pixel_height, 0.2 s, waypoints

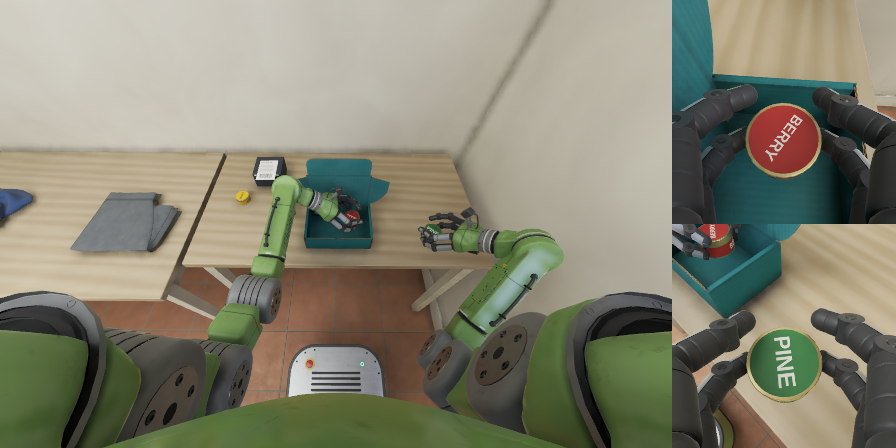R 286 580 370, -57 57 59, 72 0 70, 40, tips 18 -28 146, 18 28 147, -18 31 147, -18 -31 147. L 66 629 450, 82 57 3, 4 0 -100, 40, tips 18 28 146, 18 -28 146, -18 -31 147, -18 30 147. Base. Head 0 56. Camera 729, 0 83 56, 100 0 0

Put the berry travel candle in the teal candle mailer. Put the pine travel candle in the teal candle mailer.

R428228149i500500500m500461484r500539484 L358220069500499500500t500500500i500500500m500539484r500461484
